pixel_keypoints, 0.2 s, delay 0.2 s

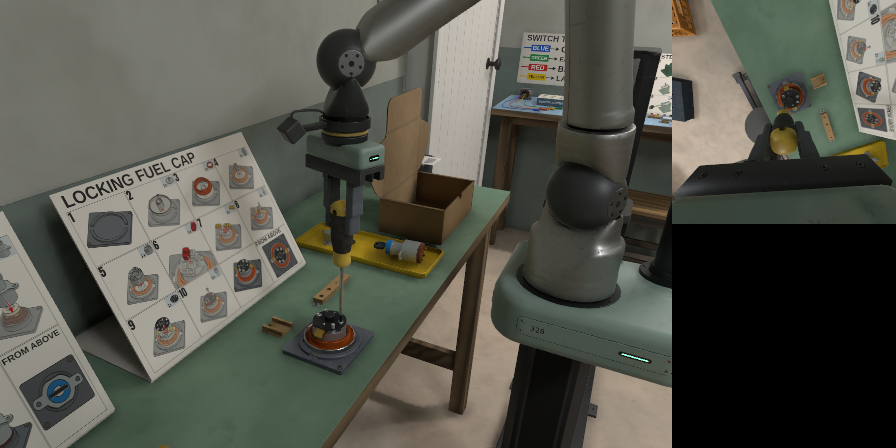R 9 -4 762, -2 92 39, -68 -30 67, 31. Base. Camera 1327, 1 -91 -40

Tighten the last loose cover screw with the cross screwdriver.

R508374500509500512502492488 B500500500
